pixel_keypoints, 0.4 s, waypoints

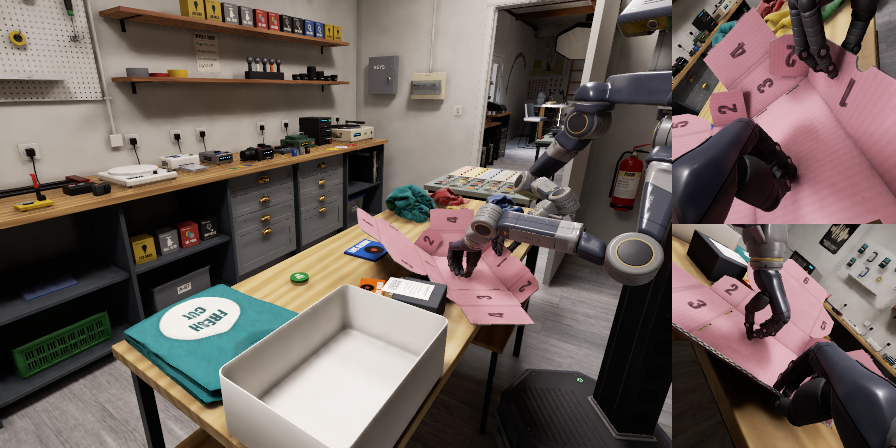R 524 89 1196, -30 90 32, -95 -29 -9, 2, tips 15 37 124, 21 54 126, 4 54 126, -13 52 122, -28 53 109. L 393 148 1140, 0 94 34, 5 34 -94, 0, tips 11 -37 120, 21 -43 123, 3 -47 123, -12 -51 122, -27 -53 110. Base. Camera 1336, -1 -94 -33

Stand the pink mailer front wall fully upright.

R681489500666542500661540501t503529486i498482492m501491495r501494497l500497500 L634522504631581499627574506t500498500i501494503m499494504r500500500l500500500 B500500500
